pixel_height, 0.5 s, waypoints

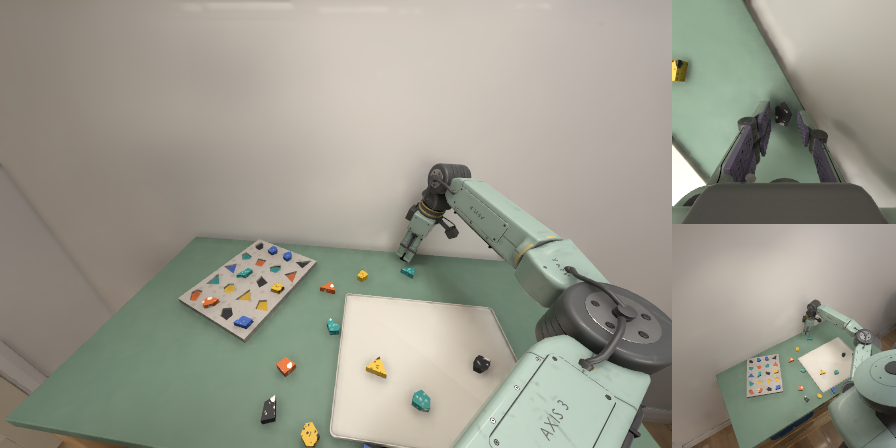R 214 453 570, -18 97 17, 62 -2 78, 35. Base. Camera 493, 0 54 84, 100 0 0

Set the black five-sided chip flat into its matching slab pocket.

R406251028498500501481 B500500500
